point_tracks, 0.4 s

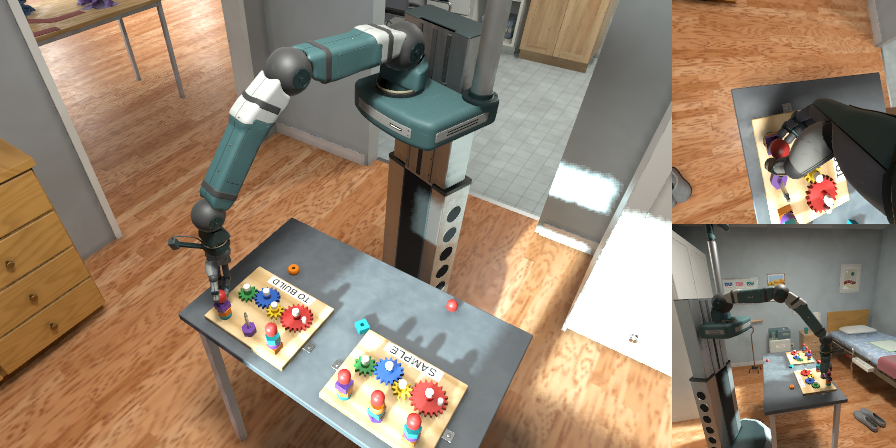R -293 176 1179, 3 100 9, -1 -9 100, 36, tips 16 21 124, 21 72 125, 4 72 125. Base. Camera 1020, -2 -74 -67
0: (215.3, 245.7, 1.168)
1: (215.3, 295.9, 1.151)
2: (220.6, 290.5, 1.207)
3: (0.016, 0.021, 0.124)
4: (0.021, 0.072, 0.125)
5: (0.004, 0.072, 0.125)
base: (0.000, 0.000, 0.000)

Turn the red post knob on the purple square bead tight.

0: (187.8, 256.9, 1.140)
1: (222.5, 294.0, 1.155)
2: (211.8, 295.1, 1.195)
3: (0.015, 0.021, 0.124)
base: (0.000, 0.000, -0.001)
